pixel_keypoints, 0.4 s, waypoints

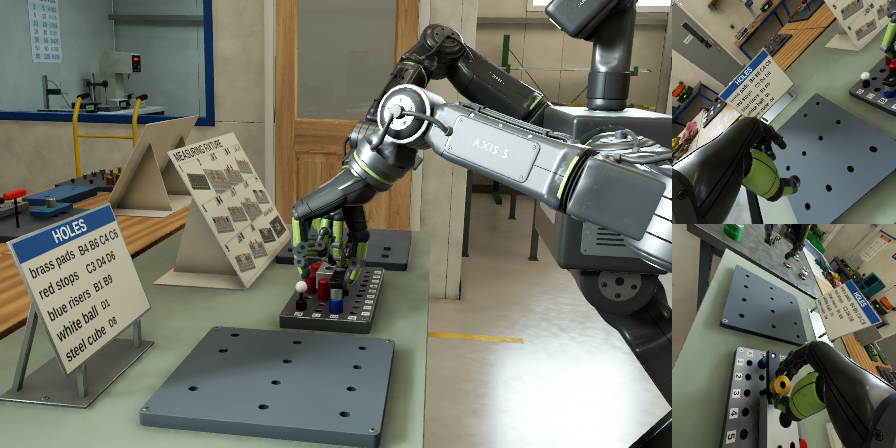R 12 58 1159, -2 97 22, -59 17 -79, 23, tips 13 27 124, 24 64 125, 5 66 125, -10 43 56, -22 42 51. L -10 59 831, -2 97 22, 95 9 -31, 28, tips 15 -17 124, 15 -77 125, 6 -43 75, -10 -40 66, -22 -39 60. Base. Camera 399, 2 -97 -22

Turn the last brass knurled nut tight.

R507447501512546494499550508t506527491i497485495m500488495r500500500l501499500 L492427500509572500473565500t500500500i500499500m500500500r500500500l500500500 B500500500
